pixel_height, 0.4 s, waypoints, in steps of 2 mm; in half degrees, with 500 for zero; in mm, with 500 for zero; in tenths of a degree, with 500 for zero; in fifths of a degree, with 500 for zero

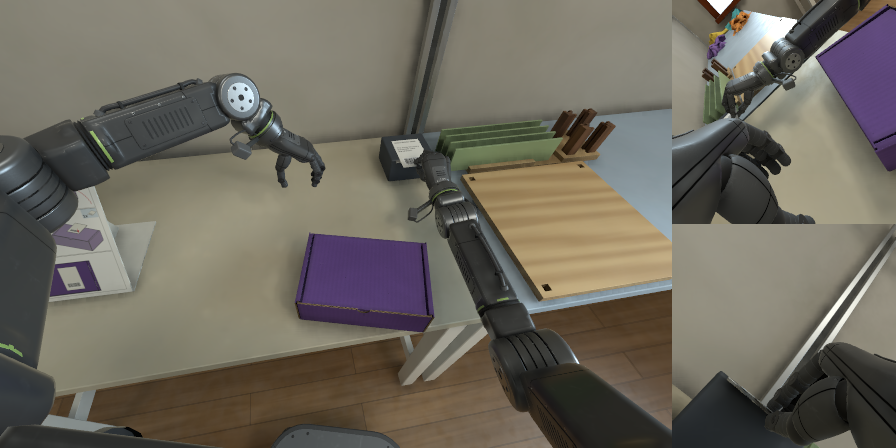R 210 478 591, -12 53 84, -8 -85 52, 0, tips 12 32 105, 17 43 106, 3 44 106, -11 42 103, -23 39 92. L -75 410 450, -5 100 -1, -98 -5 -17, 48, tips 12 -9 105, 18 -69 105, 4 -70 105, -10 -70 102, -23 -72 92. Base. Head 5 50. Camera 1378, 0 77 63, 100 0 0

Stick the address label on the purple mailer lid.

R420152466499500500500t501514495i499492498m500496498r501496498l500500500 L299181484500500500499t500500499i500500500m500500500r500500500l500500500 B500500500
